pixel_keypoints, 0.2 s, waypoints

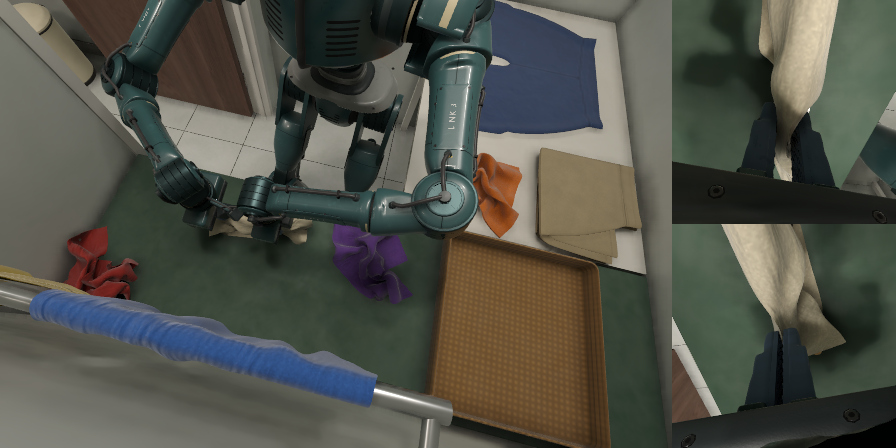R -271 -24 730, -2 25 97, -21 95 -24, 2. L -136 5 732, -1 24 97, 21 -95 24, 13. Base. Camera 1530, 5 -36 -93

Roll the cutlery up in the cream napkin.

R365465511388475512385492512 L432488510444494508441510513
